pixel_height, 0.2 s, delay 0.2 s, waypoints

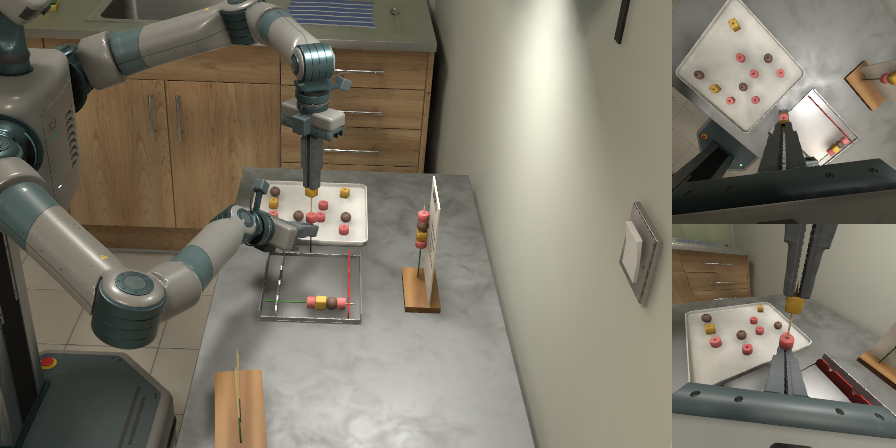R -26 944 1545, 56 43 71, 78 0 -62, 2. L -25 829 1546, 0 100 -1, 79 -1 -61, 6. Base. Camera 1005, 2 51 86, 100 -3 0

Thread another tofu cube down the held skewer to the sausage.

R310230058500501501498 L311195143501500501502 B500501500
